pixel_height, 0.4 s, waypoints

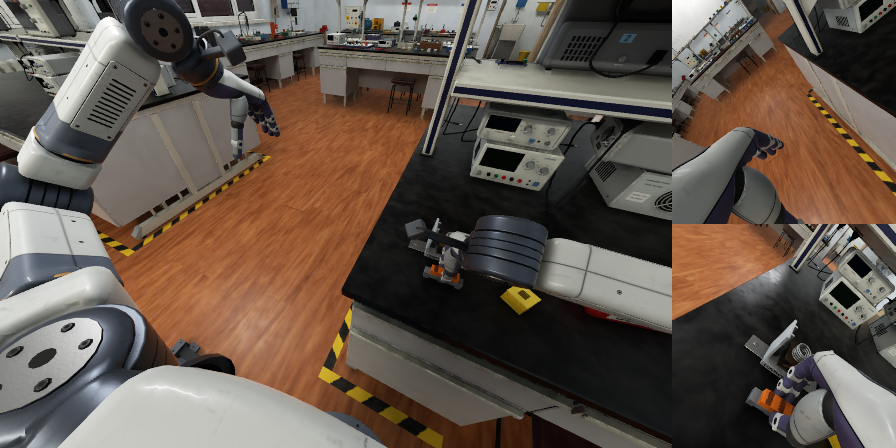R 232 405 269, 0 100 0, 44 0 90, 12, tips 15 32 124, 23 59 126, 6 59 125, -10 42 56, -22 41 51. L -168 207 465, 0 100 0, -44 0 -90, 96, tips 15 12 123, 21 -106 124, 4 -106 125, -13 -107 122, -28 -104 102. Base. Camera 449, 0 70 72, 100 0 0

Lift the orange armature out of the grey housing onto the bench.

R442275031500500500488t501514496i499493498m500494498r500500500l501500500 L256140242
